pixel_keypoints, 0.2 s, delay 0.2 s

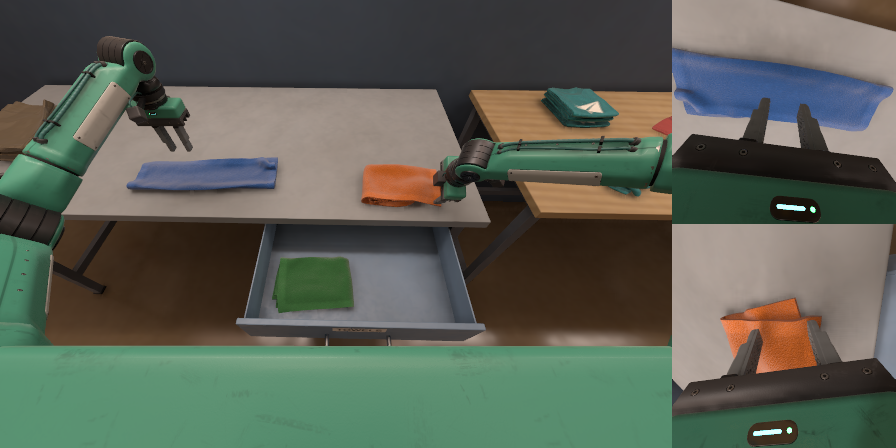R 307 -100 756, 0 19 98, -7 98 -19, 55. L -419 -210 676, 0 58 81, -100 0 0, 34. Base. Head 0 54. Camera 1388, 0 -58 -81

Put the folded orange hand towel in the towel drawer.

R623427503603430504603469502 L318317500 B500500500
